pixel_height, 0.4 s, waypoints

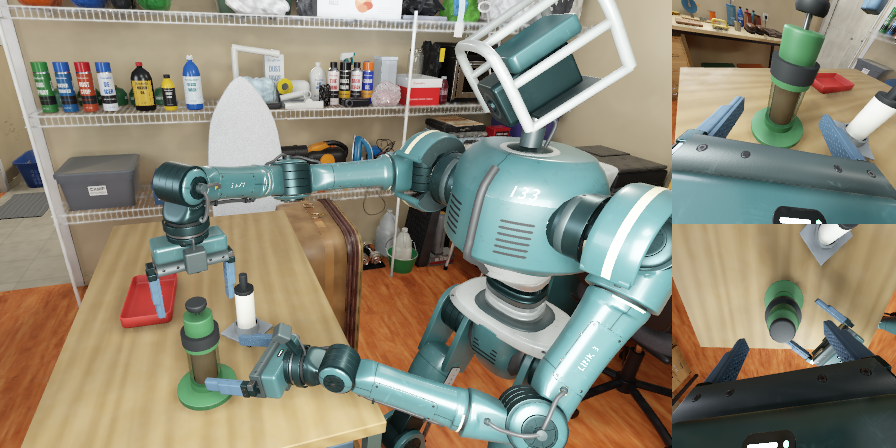R -228 419 586, -1 100 0, 85 1 52, 105. L -178 542 573, -94 21 28, 28 0 96, 105. Base. Camera 628, 1 42 91, 100 -2 0

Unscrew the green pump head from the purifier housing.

R200330136499500500475 L198357072500499500467 B500500500
